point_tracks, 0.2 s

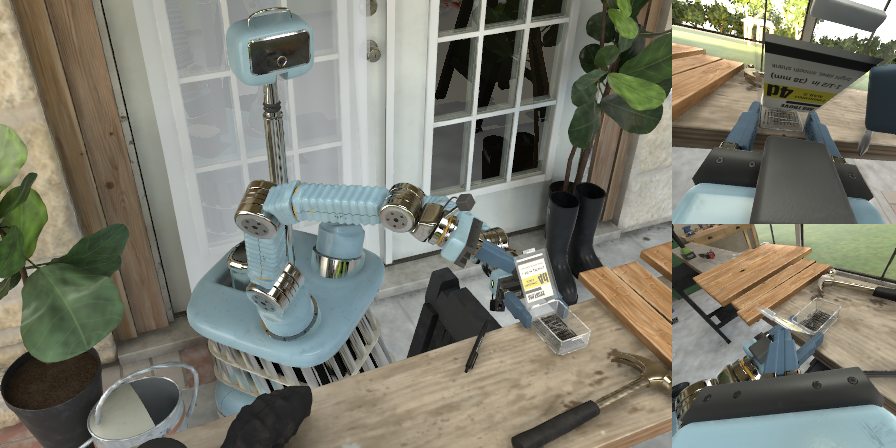R 320 73 1253, 89 46 -3, -31 55 -77, 0. L 383 166 1245, 30 54 -79, -95 20 -22, 65. Camera 1766, -4 -82 -57
0: (450.1, 232.3, 1.257)
1: (508.5, 259.1, 1.261)
2: (507.2, 265.5, 1.245)
10: (510.5, 274.0, 1.340)
11: (522.5, 318.2, 1.236)
12: (563.5, 307.6, 1.255)

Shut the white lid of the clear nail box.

0: (453.4, 232.1, 1.250)
1: (512.0, 259.1, 1.254)
2: (510.8, 265.5, 1.238)
10: (510.5, 274.0, 1.340)
11: (524.9, 317.5, 1.237)
12: (561.3, 308.1, 1.254)
